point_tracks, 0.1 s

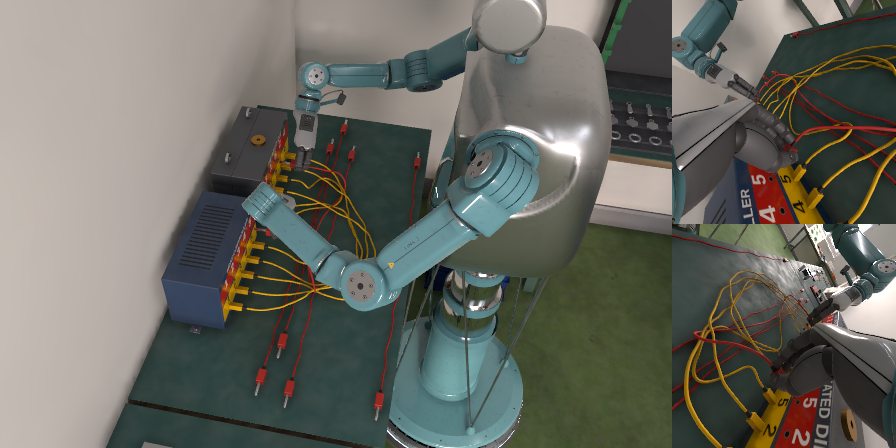R -90 -157 1731, -23 65 72, -4 73 -68, 9, tips 16 34 124, 24 58 125, 7 59 125. L -136 15 1570, -22 61 76, -35 68 -65, 9, tips 15 -34 124, 24 -58 125, 6 -59 126. Base. Camera 2048, 3 -68 -73
0: (309.2, 126.3, 1.644)
1: (300.1, 158.0, 1.741)
2: (299.2, 165.6, 1.721)
3: (0.016, 0.034, 0.124)
4: (0.024, 0.058, 0.125)
5: (0.007, 0.059, 0.125)
10: (284.9, 196.2, 1.479)
11: (273.8, 233.7, 1.560)
12: (278.9, 225.1, 1.579)
13: (0.015, -0.034, 0.124)
14: (0.024, -0.058, 0.125)
15: (0.006, -0.059, 0.126)
base: (0.000, 0.000, 0.000)

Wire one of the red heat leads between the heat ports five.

0: (306.1, 125.7, 1.645)
1: (297.6, 158.9, 1.738)
2: (297.1, 164.1, 1.725)
3: (0.015, 0.047, 0.120)
4: (0.023, 0.053, 0.124)
5: (0.006, 0.052, 0.122)
10: (281.5, 195.8, 1.479)
11: (272.1, 231.9, 1.564)
12: (275.9, 226.1, 1.577)
13: (0.015, -0.046, 0.120)
14: (0.023, -0.053, 0.123)
15: (0.006, -0.051, 0.122)
